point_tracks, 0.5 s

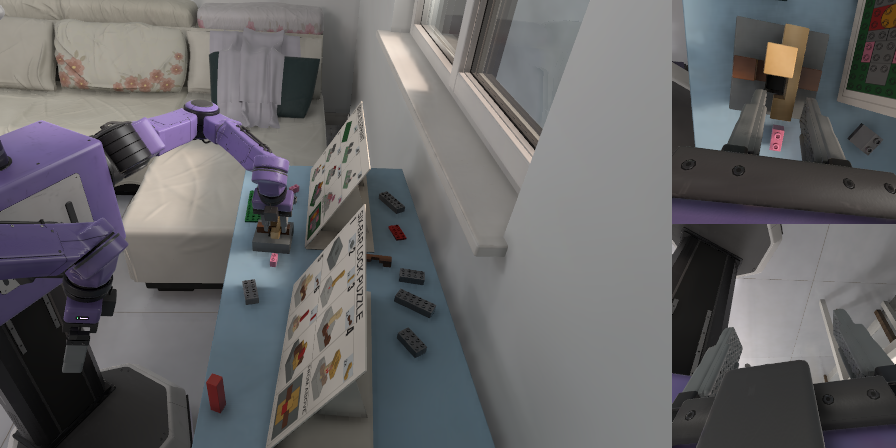R -447 201 794, -39 79 46, 32 59 -74, 94. L -159 3 1210, -5 59 81, 100 9 0, 36. Base. Camera 822, 7 -80 -60
0: (85.2, 289.3, 0.738)
1: (78.6, 315.4, 0.836)
2: (71.7, 367.2, 0.751)
10: (271.8, 195.3, 1.113)
11: (285.2, 225.2, 1.210)
12: (264.1, 223.4, 1.210)
base: (0.000, 0.000, 0.000)

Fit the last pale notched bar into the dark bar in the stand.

0: (85.0, 289.3, 0.738)
1: (78.4, 315.4, 0.836)
2: (71.5, 367.2, 0.751)
10: (271.8, 155.2, 1.157)
11: (283.4, 191.8, 1.243)
12: (264.6, 186.1, 1.253)
